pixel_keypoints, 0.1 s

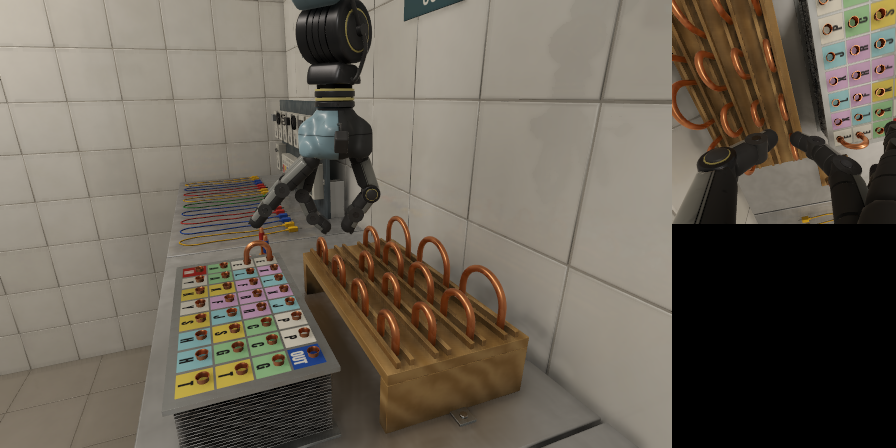R 0 -6 627, 1 95 32, -100 2 -3, 15, tips 0 -20 176, 30 125 157, 0 18 178, -30 125 157. Camera 382, -2 -95 -32

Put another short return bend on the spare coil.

R510389497520497500502499493t500500500i500500500m500500500r500500500
